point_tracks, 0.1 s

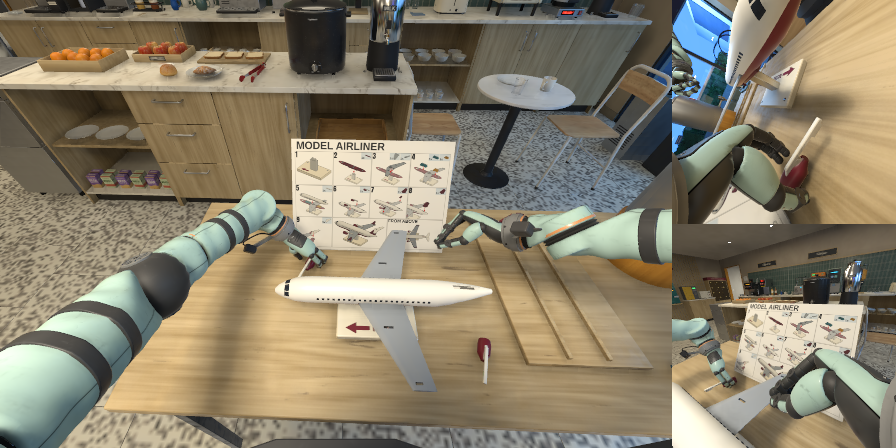R 210 36 570, -73 54 41, -14 -70 70, 0, tips 12 34 104, 18 40 105, 4 41 105. L -70 97 756, 12 52 85, -92 -27 30, 44, tips 13 -11 104, 18 -68 105, 3 -67 105. Base. Head 0 42. Camera 631, 0 -70 -71
0: (497.6, 206.8, 0.521)
1: (441.7, 244.5, 0.563)
2: (437.8, 237.1, 0.577)
3: (0.012, 0.034, 0.104)
4: (0.018, 0.040, 0.105)
5: (0.004, 0.041, 0.105)
10: (298.1, 237.9, 0.655)
11: (297.9, 255.7, 0.766)
12: (319.4, 263.2, 0.747)
13: (0.013, -0.011, 0.104)
14: (0.018, -0.068, 0.105)
15: (0.003, -0.067, 0.105)
base: (0.000, 0.000, 0.000)
head: (0.000, 0.733)

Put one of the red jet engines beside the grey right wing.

0: (497.8, 206.8, 0.521)
1: (441.8, 244.6, 0.562)
2: (437.9, 237.1, 0.576)
3: (0.013, 0.037, 0.103)
4: (0.018, 0.041, 0.105)
5: (0.004, 0.040, 0.104)
10: (299.1, 239.9, 0.661)
11: (298.7, 257.1, 0.772)
12: (319.9, 264.6, 0.754)
13: (0.012, -0.011, 0.105)
14: (0.018, -0.068, 0.104)
15: (0.003, -0.068, 0.105)
